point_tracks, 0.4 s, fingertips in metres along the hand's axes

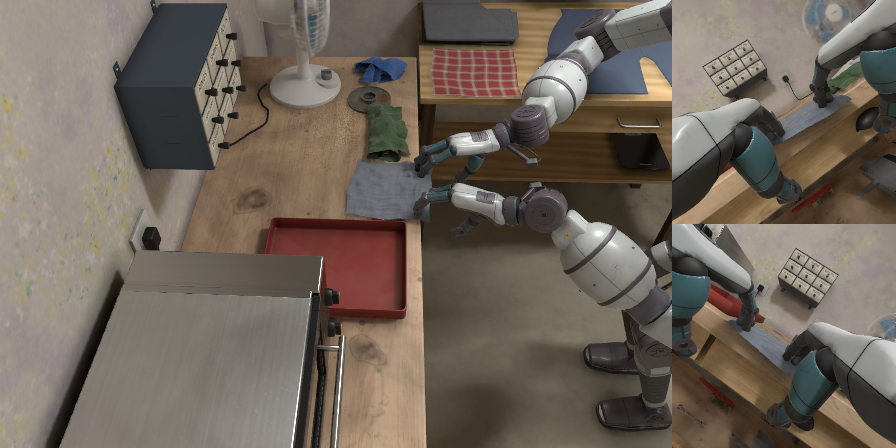R 259 -119 1516, -54 62 57, -83 -29 -47, 86, tips 21 5 153, 30 110 154, 6 112 154. L 245 -11 1418, -52 44 73, 80 55 24, 87, tips 21 -4 153, 29 -111 154, 6 -112 154. Base. Camera 1855, -4 -67 -74
0: (468.9, 143.3, 1.447)
1: (452.8, 182.8, 1.541)
2: (421.3, 169.2, 1.491)
3 thumb: (0.021, 0.005, 0.153)
4 index: (0.030, 0.110, 0.154)
5 middle: (0.006, 0.112, 0.154)
10: (473.2, 194.4, 1.330)
11: (455.3, 230.7, 1.431)
12: (421.0, 205.9, 1.405)
13 thumb: (0.021, -0.004, 0.153)
14 index: (0.029, -0.111, 0.154)
15 middle: (0.006, -0.112, 0.154)
base: (0.000, 0.000, 0.000)

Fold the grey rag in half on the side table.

0: (468.7, 144.0, 1.448)
1: (450.8, 182.7, 1.539)
2: (422.5, 170.3, 1.494)
3 thumb: (0.021, 0.012, 0.153)
4 index: (0.030, 0.104, 0.155)
5 middle: (0.006, 0.111, 0.155)
10: (472.8, 194.2, 1.331)
11: (453.8, 229.5, 1.431)
12: (422.4, 207.0, 1.408)
13 thumb: (0.021, -0.010, 0.153)
14 index: (0.029, -0.104, 0.154)
15 middle: (0.005, -0.112, 0.154)
